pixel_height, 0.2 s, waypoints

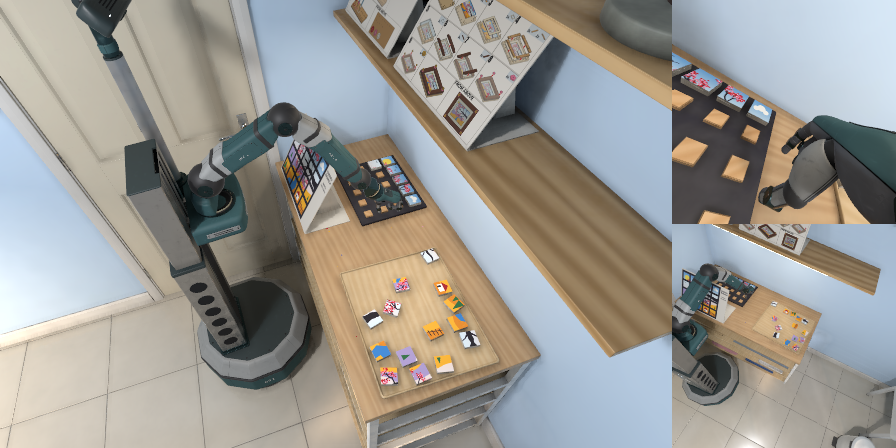R 142 1163 1059, 0 100 9, 100 0 3, 38, tips 16 11 125, 15 83 125, 6 43 74. Base. Camera 1227, -4 76 65, 100 6 0

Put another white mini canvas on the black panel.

R390223064496508500501t500500500i500499500m500500500 B500500500
